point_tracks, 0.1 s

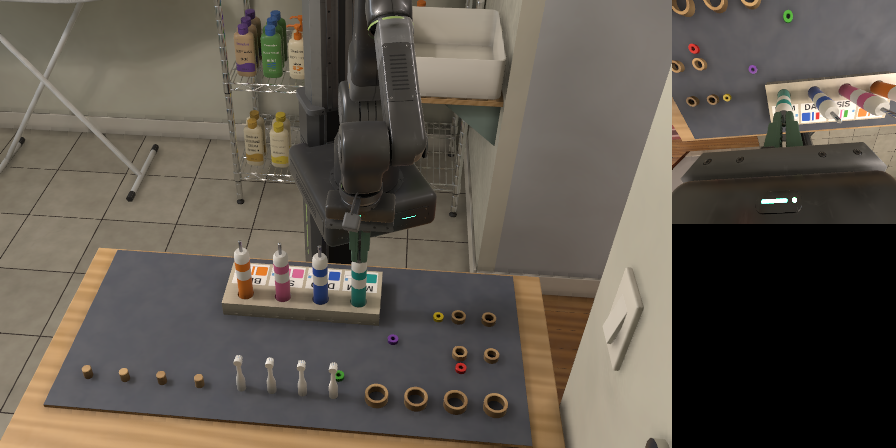R 41 52 1266, 1 76 65, -99 -6 8, 5. Base. Camera 1026, 0 -76 -65
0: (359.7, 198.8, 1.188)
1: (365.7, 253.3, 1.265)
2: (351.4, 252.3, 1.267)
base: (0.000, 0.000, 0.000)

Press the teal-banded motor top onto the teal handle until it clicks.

0: (360.0, 196.1, 1.184)
1: (364.8, 250.7, 1.262)
2: (352.9, 249.9, 1.264)
